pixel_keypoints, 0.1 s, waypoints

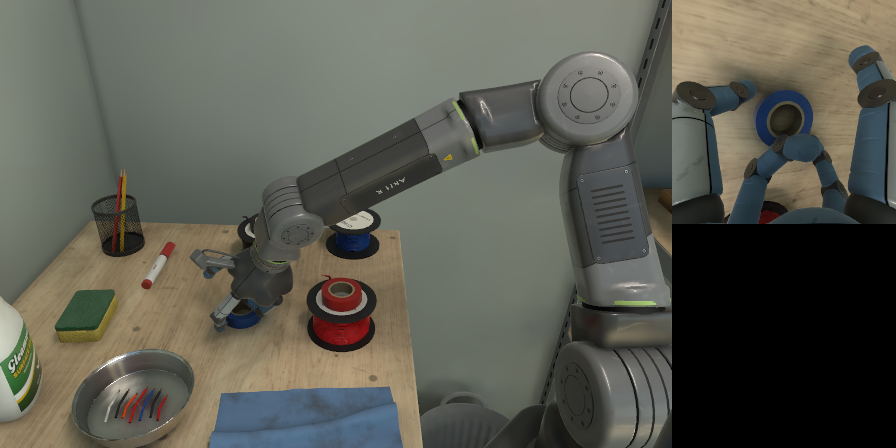R -153 141 840, -38 62 69, 61 -40 69, 78, tips 0 -47 146, 86 0 147, 0 47 146, 21 0 95. Camera 561, 1 -86 -50

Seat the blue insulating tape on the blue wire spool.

R428565500386647503427605498t500506500i500500500m500494500r500500501
